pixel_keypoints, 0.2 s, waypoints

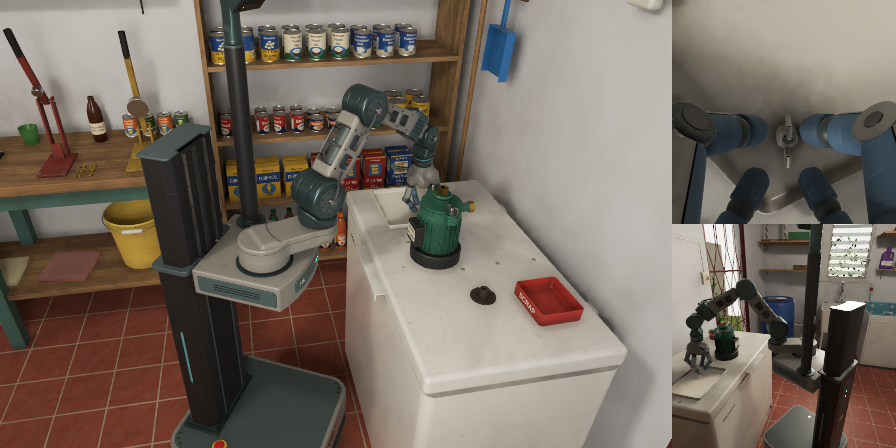R 288 -63 1723, 7 81 59, 90 -31 32, 39, tips 0 -29 157, 29 0 157, 0 29 157, -29 0 157. Base. Camera 927, 1 -84 -54

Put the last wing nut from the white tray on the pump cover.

R587428509578478507590474505t500505500i495500500m500495500r504500500 B500500500
